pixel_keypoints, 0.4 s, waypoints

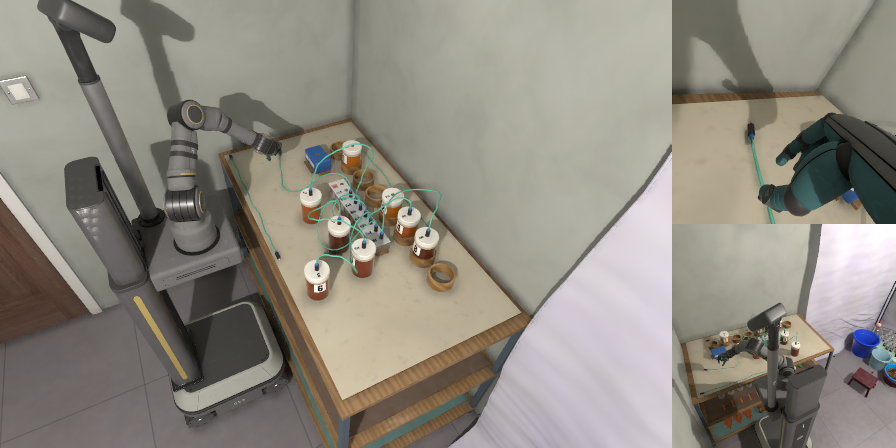R -262 -280 1745, -23 46 86, 57 -65 51, 14, tips 12 20 104, 13 58 105, 5 37 63. Base. Camera 1187, 0 -68 -73

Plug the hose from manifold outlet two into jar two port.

R439370499432402498440393501t500500500i500500500m500500500 B500556499
